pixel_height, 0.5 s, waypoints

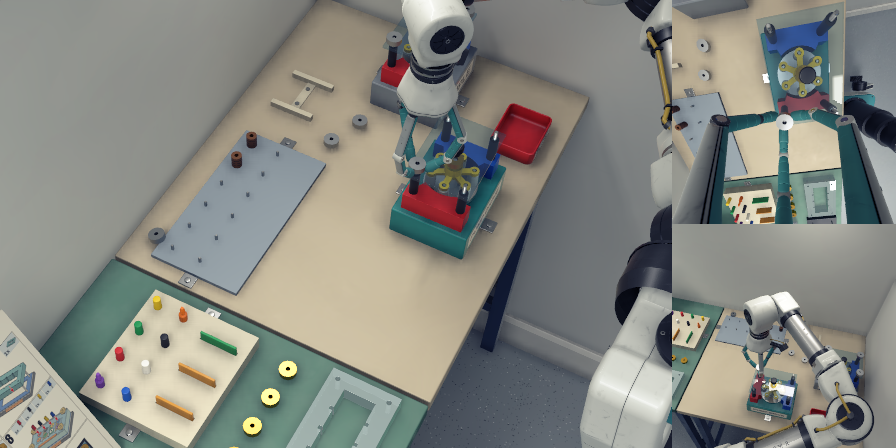R 170 1294 1099, -1 100 0, 40 0 -92, 20, tips 0 -16 198, 15 9 197, -13 7 198. Base. Camera 1439, 3 80 60, 100 -4 0

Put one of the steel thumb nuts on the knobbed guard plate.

R417165143500650499485t501513496i474489490m522492492 B500500500
